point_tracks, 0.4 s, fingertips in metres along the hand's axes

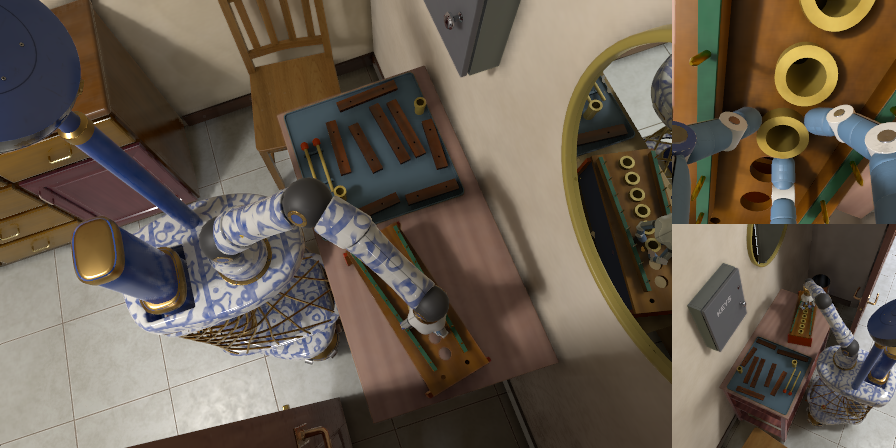R 225 244 1231, 13 33 94, 95 -31 -2, 36, tips 0 -27 146, 22 13 146, -22 12 146. Base. Camera 1400, -11 -31 -94
0: (426.7, 312.2, 1.118)
1: (413.9, 323.0, 1.231)
2: (434.9, 316.1, 1.230)
3 thumb: (0.000, -0.027, 0.146)
4 index: (0.022, 0.013, 0.146)
5 middle: (-0.022, 0.012, 0.146)
base: (0.000, 0.000, 0.000)

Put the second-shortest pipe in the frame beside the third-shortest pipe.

0: (426.6, 310.4, 1.105)
1: (412.1, 322.0, 1.218)
2: (436.6, 314.0, 1.217)
3 thumb: (0.000, -0.031, 0.147)
4 index: (0.026, 0.014, 0.146)
5 middle: (-0.026, 0.014, 0.146)
